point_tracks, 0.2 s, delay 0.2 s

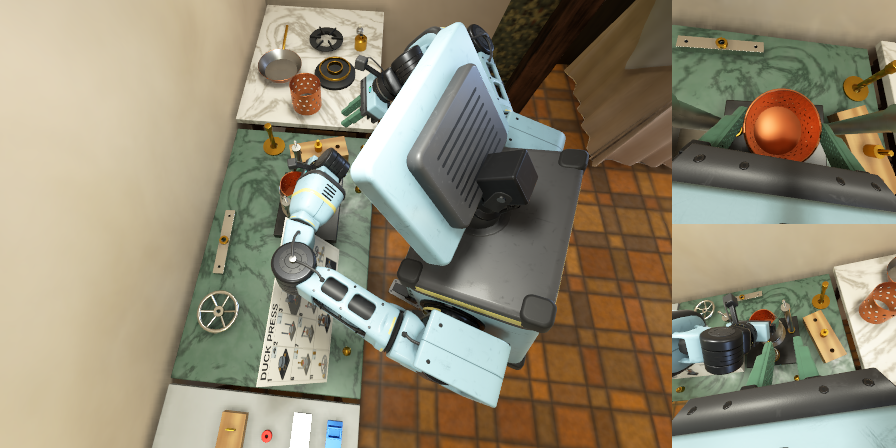R 29 -287 819, -67 27 70, 2 -93 38, 27. L -132 -128 987, -59 15 79, 26 -89 37, 99. Base. Camera 1801, 0 -37 -93
0: (380.1, 90.7, 0.735)
1: (345.6, 123.2, 0.810)
2: (345.7, 109.3, 0.828)
10: (314.3, 173.2, 0.892)
11: (300.0, 168.4, 1.009)
12: (288.5, 199.4, 0.966)
base: (0.000, 0.000, 0.000)

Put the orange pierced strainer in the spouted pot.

0: (380.3, 90.7, 0.735)
1: (345.8, 123.2, 0.810)
2: (345.9, 109.3, 0.827)
10: (314.6, 174.0, 0.895)
11: (300.0, 169.8, 1.011)
12: (289.1, 199.2, 0.969)
